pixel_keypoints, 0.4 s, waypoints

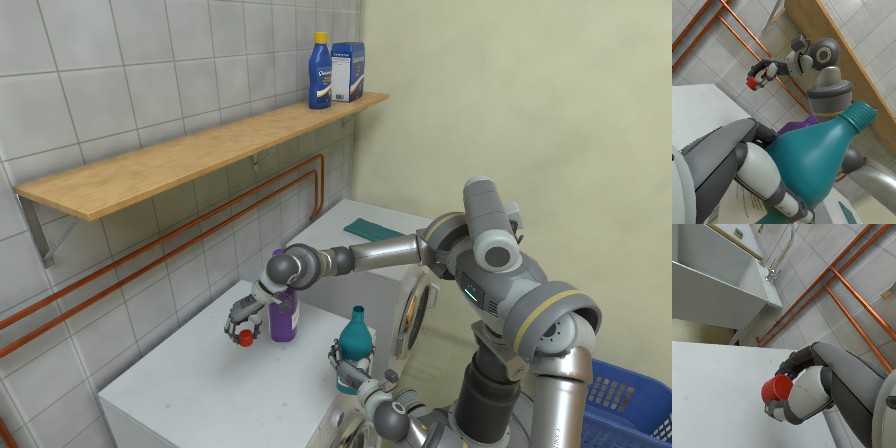R -221 275 941, -4 88 47, -96 10 -28, 28, tips 14 18 105, 21 58 105, 5 59 105, -8 36 47, -19 35 43. L 42 301 944, 14 -46 88, 99 10 -11, 77, tips 11 10 103, 17 -82 106, 2 -79 106, -11 -79 103, -24 -78 91. Camera 910, 3 -88 -47

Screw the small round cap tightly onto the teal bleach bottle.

R401550443412613445397616448t501509499i499496499m500496499r500500500l500500501 L512688439535634446500628445t503453499i500521501m501510499r501507500l500501500
